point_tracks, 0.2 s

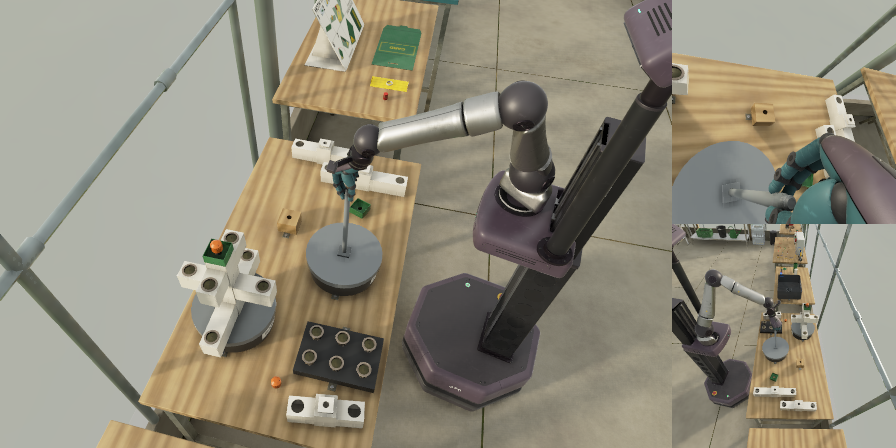R 32 -82 1347, 15 78 61, -59 -42 69, 9, tips 16 32 124, 24 56 125, 7 56 126, -10 40 59, -21 40 53. Base. Camera 1359, 2 -63 -78
0: (340.4, 157.7, 1.274)
1: (349.4, 196.2, 1.336)
2: (343.2, 192.2, 1.357)
3: (0.016, 0.032, 0.124)
4: (0.024, 0.056, 0.125)
5: (0.007, 0.056, 0.126)
6: (-0.010, 0.040, 0.059)
7: (-0.021, 0.040, 0.053)
base: (0.000, 0.000, 0.000)

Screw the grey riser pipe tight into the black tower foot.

0: (348.7, 156.1, 1.278)
1: (347.4, 195.9, 1.338)
2: (347.2, 192.2, 1.355)
3: (0.017, 0.055, 0.115)
4: (0.022, 0.045, 0.121)
5: (0.005, 0.043, 0.119)
6: (-0.010, 0.041, 0.057)
7: (-0.021, 0.041, 0.051)
